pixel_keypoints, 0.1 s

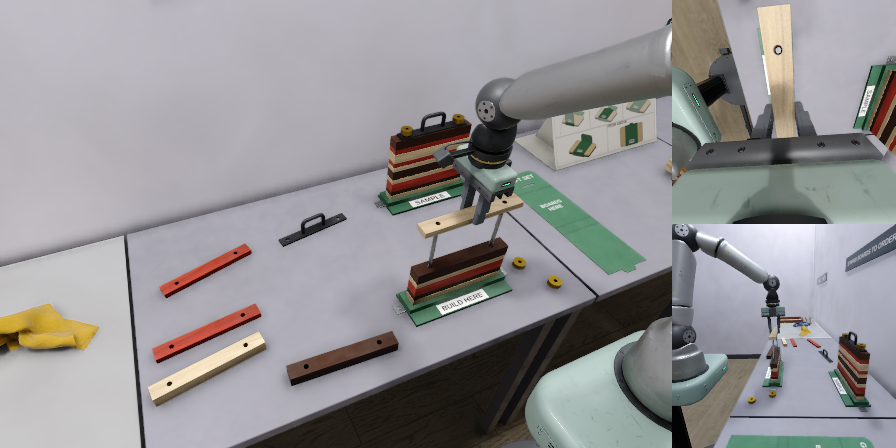R 258 -23 825, 2 72 69, -39 -63 67, 29. Camera 777, -1 -74 -68

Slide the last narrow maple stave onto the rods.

R649407502637488515631478491
